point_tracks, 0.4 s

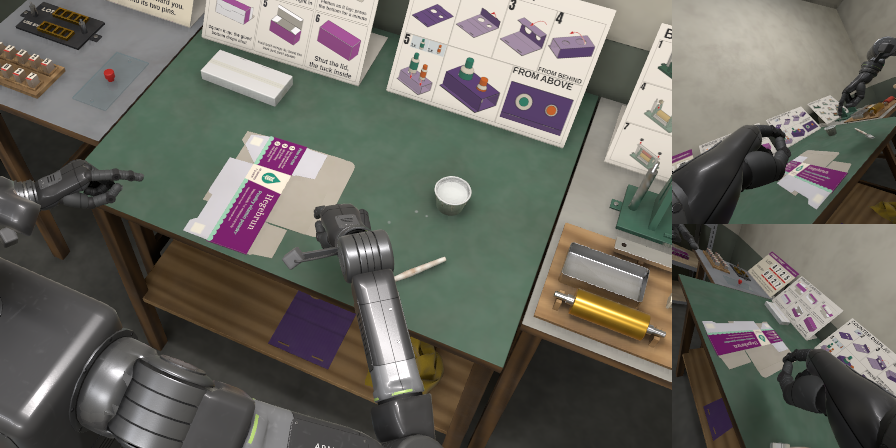R -10 38 1251, -11 43 90, -15 -90 41, 0, tips 32 78 95, 28 109 122, 5 40 64, -10 38 59, -22 37 54. L -389 -42 1295, 71 30 64, -57 77 27, 0, tips 33 -78 94, 29 -110 122, 5 -40 64, -10 -38 59, -22 -37 54. Base. Camera 1976, 1 -59 -81
0: (337.1, 214.3, 1.143)
1: (330.3, 250.2, 1.247)
2: (328.5, 239.7, 1.255)
3: (0.032, 0.078, 0.095)
4: (0.028, 0.109, 0.122)
5: (0.005, 0.040, 0.064)
6: (-0.010, 0.038, 0.059)
7: (-0.022, 0.037, 0.054)
10: (54.2, 176.8, 1.218)
11: (115.4, 204.1, 1.297)
12: (120.9, 195.4, 1.292)
13: (0.033, -0.078, 0.094)
14: (0.029, -0.110, 0.122)
15: (0.005, -0.040, 0.064)
16: (-0.010, -0.038, 0.059)
17: (-0.022, -0.037, 0.054)
base: (0.000, 0.000, 0.000)

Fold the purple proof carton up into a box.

0: (329.1, 179.3, 1.235)
1: (323.5, 215.4, 1.338)
2: (321.9, 205.9, 1.346)
3: (0.033, 0.078, 0.095)
4: (0.028, 0.110, 0.122)
10: (63.8, 174.9, 1.263)
11: (118.1, 212.2, 1.333)
12: (124.2, 203.2, 1.333)
13: (0.033, -0.079, 0.094)
15: (0.005, -0.041, 0.065)
